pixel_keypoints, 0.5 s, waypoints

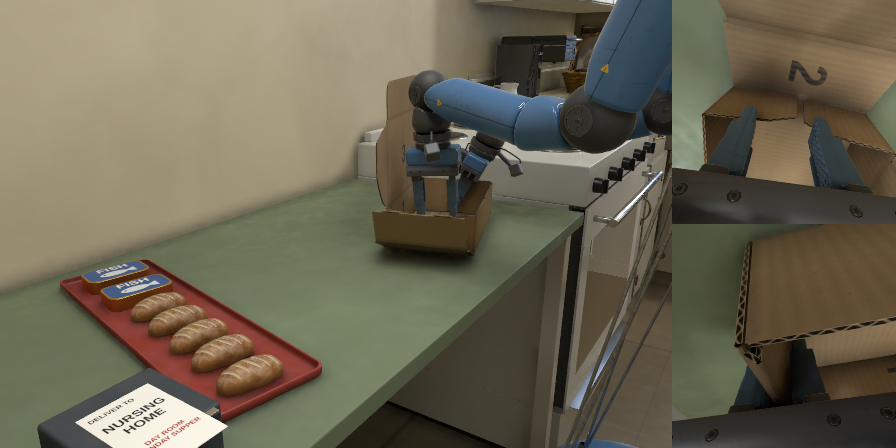R 280 -56 1367, -39 83 41, -35 27 -90, 17. L 192 -26 1108, 11 95 30, -93 -1 36, 50. Base. Camera 1172, -2 -95 -30

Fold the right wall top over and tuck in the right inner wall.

R641407506618471504616476509 L595392502579485502619484500 B500500500
